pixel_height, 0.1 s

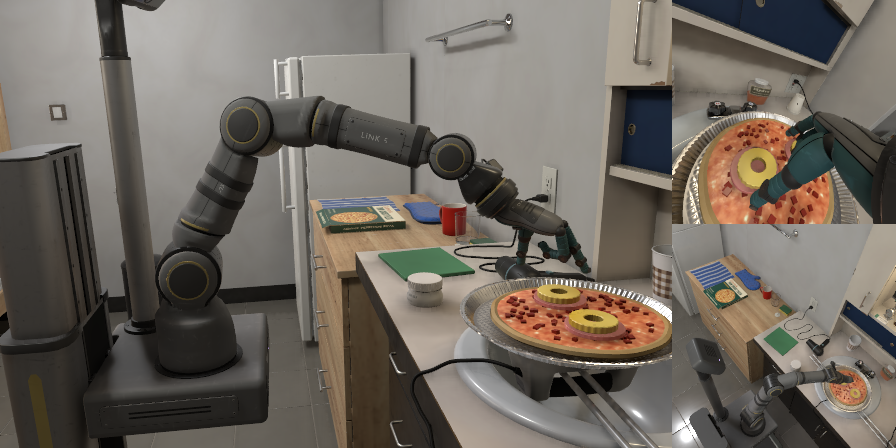R 309 266 792, 32 92 22, 71 -8 -70, 59, tips 12 -10 103, 13 88 104, 5 36 62. Base. Camera 493, -1 24 97, 100 3 0

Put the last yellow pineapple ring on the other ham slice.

R533250253480483495499t500500500i500502500m500500500 B500500500
